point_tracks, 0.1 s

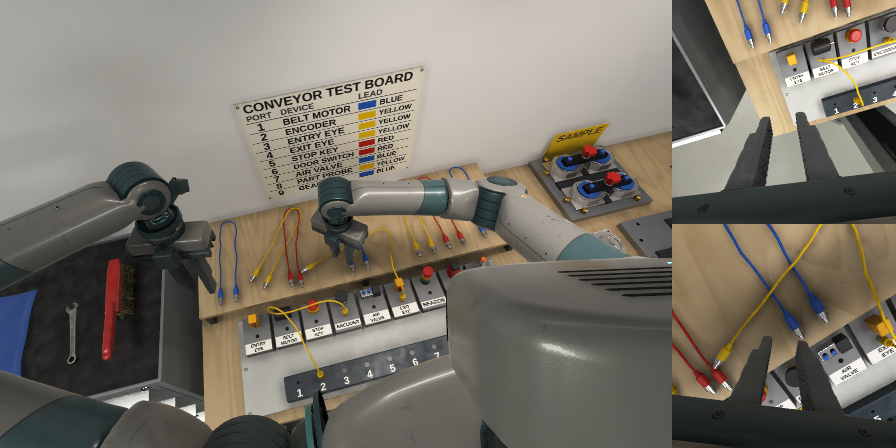R 19 84 958, 8 53 84, 87 37 -32, 30. L -270 125 719, 7 67 74, 100 -8 -2, 30. Base. Camera 1861, -6 -54 -84
0: (339.0, 231.3, 0.857)
1: (334.0, 250.7, 0.966)
2: (350.3, 258.1, 0.950)
10: (176.5, 248.3, 0.630)
11: (212.6, 284.4, 0.718)
12: (188.1, 286.4, 0.719)
base: (0.000, 0.000, 0.000)

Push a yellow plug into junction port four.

0: (331.3, 224.5, 0.880)
1: (322.9, 247.8, 0.981)
2: (336.6, 258.0, 0.962)
10: (176.6, 248.3, 0.630)
11: (212.7, 284.5, 0.718)
12: (188.2, 286.5, 0.719)
